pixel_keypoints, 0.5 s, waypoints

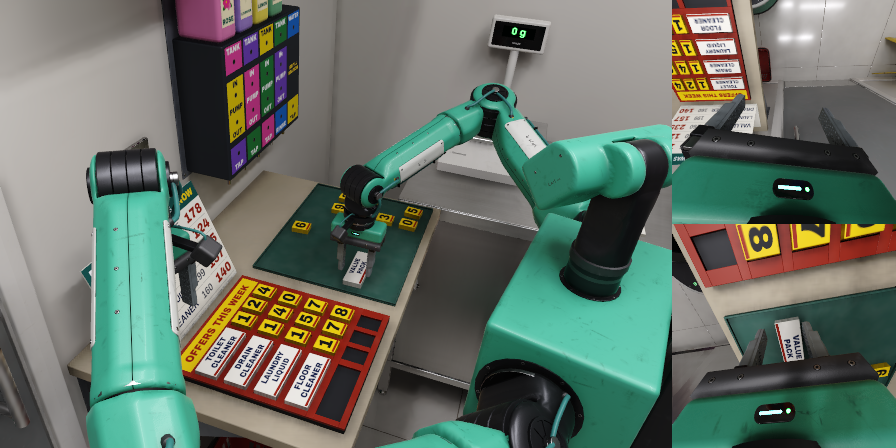R 43 96 1237, -6 83 56, -94 -23 24, 53. L -235 127 723, -5 83 56, -52 45 -72, 110. Camera 1730, 5 -83 -56

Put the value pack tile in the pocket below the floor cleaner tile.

R527483547538553545509542545 L307532500281689500356603500
